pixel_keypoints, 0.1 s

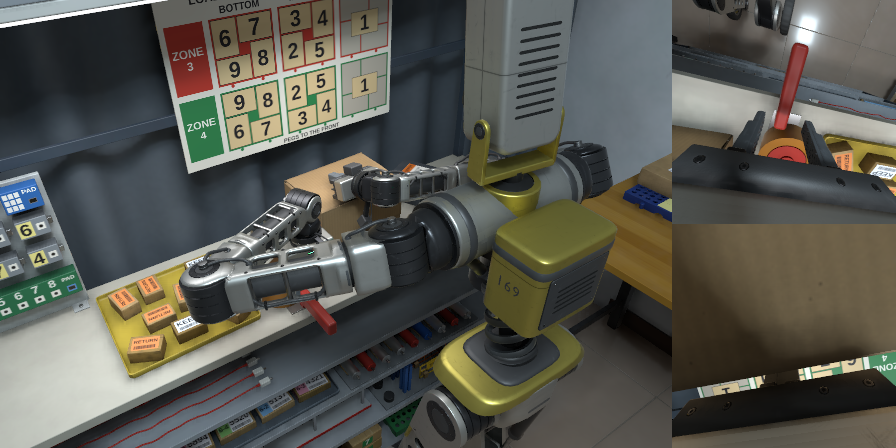R -5 -114 1333, -53 -21 82, -82 35 -44, 0. L -60 133 1193, 3 81 59, -84 34 -43, 52. Base. Camera 890, -3 -81 -59

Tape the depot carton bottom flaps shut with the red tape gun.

R525441502500429502494433502 L470544519460615519485598516 B500500500
